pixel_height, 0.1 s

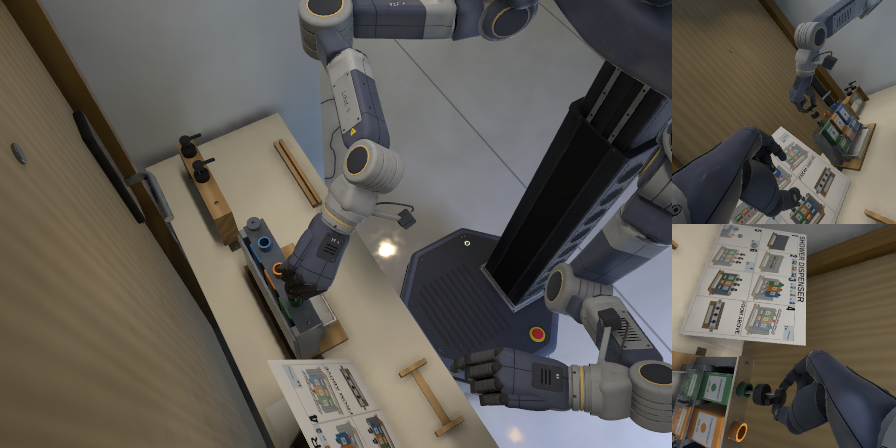R -77 803 356, -59 81 8, -13 1 -99, 8, tips 15 31 124, 15 63 125, 7 45 62, -10 43 56, -22 42 51. L 194 806 202, -57 82 10, 80 58 -16, 26, tips 15 -18 125, 15 -76 125, 6 -43 74, -10 -40 66, -21 -39 60. Base. Camera 1058, -1 87 50, 100 1 0

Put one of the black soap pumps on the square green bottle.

R294283238500499500492t501513496i502487496m500500500r500500500l500500500 L471373252500500500501t500500500i500500499m499500500r500500500l500501500 B500500500
